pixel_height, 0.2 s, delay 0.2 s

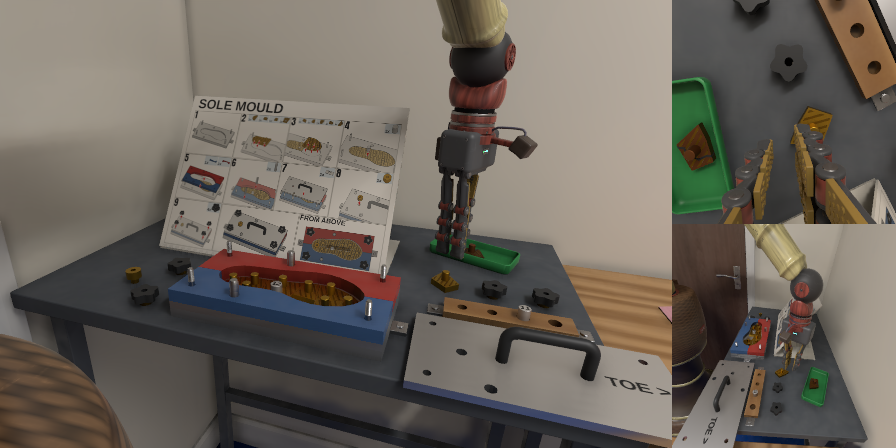R 203 252 614, 1 100 1, -69 1 -73, 20. Camera 320, 1 35 94, 100 -3 0

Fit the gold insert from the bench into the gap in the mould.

R448245068500444500500
